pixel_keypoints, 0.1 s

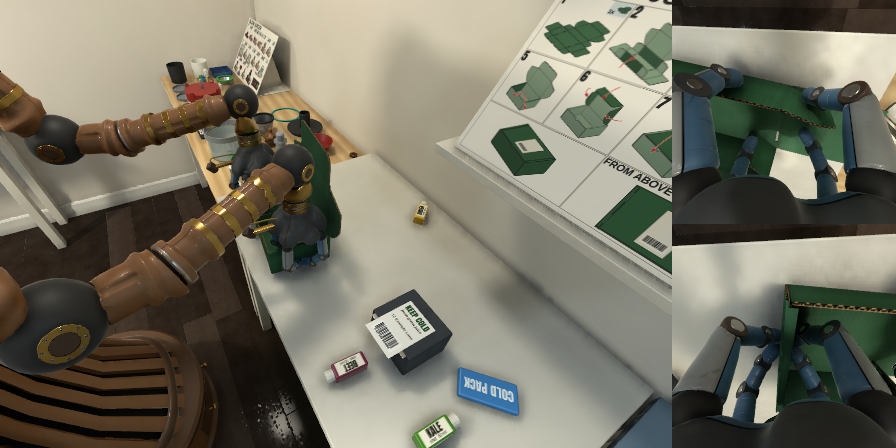R -91 90 809, -3 72 70, 31 -66 69, 10, tips 0 -16 171, 14 3 169, 2 13 169, -15 -5 168. L -212 -63 929, 5 81 59, -97 -9 22, 105, tips 0 48 179, 83 -2 179, 2 -77 179, -48 0 179. Base. Camera 651, 3 -72 -70

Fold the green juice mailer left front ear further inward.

R460504507461558511465550502t500504498i492497496m498492496r505505498 L420412495408466496450471493t500500500i497502499m501498500r500500500 B500500500
